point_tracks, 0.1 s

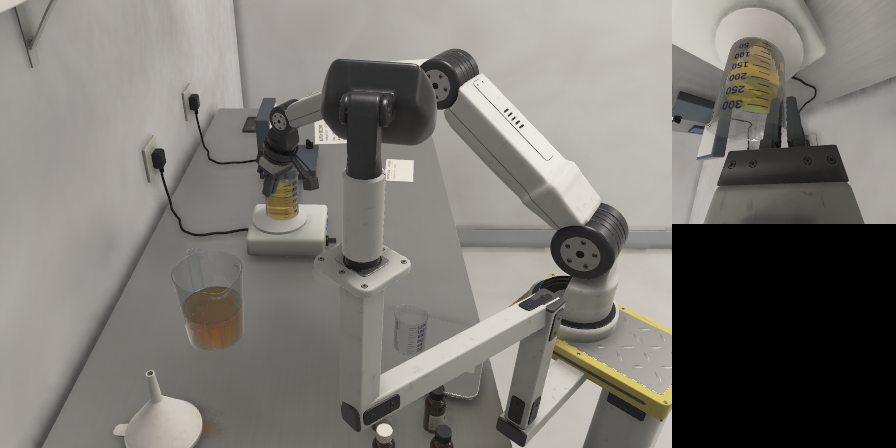R -139 -73 1255, -27 69 68, -59 44 -68, 6. Camera 754, -1 -84 -54
0: (280.5, 144.0, 1.174)
1: (272.9, 185.7, 1.264)
2: (264.7, 190.7, 1.247)

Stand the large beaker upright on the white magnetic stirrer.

0: (277.5, 148.8, 1.178)
1: (269.0, 190.7, 1.266)
2: (262.8, 194.5, 1.252)
